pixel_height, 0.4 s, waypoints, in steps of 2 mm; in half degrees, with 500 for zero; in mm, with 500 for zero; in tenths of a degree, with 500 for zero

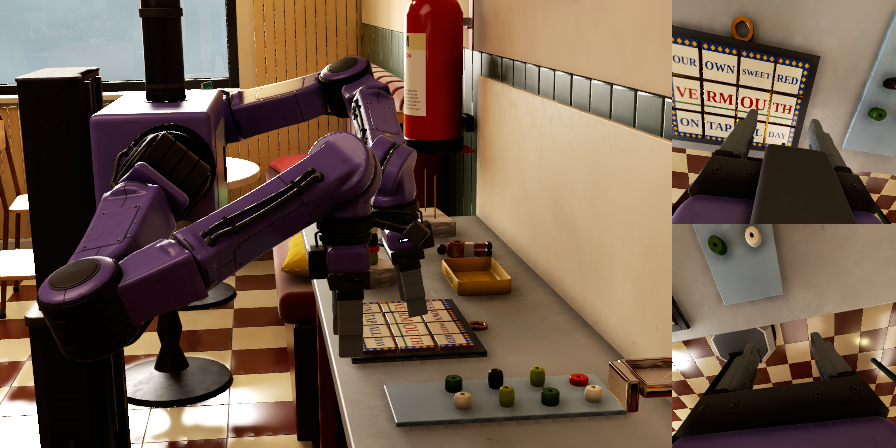R 5 414 1154, 0 100 0, 8 0 -100, 72. L 106 455 1422, 17 99 1, 8 0 -100, 72. Base. Camera 1296, -1 23 97, 100 2 0

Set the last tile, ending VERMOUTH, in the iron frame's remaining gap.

R346335441 L403242455499499518500 B500500500
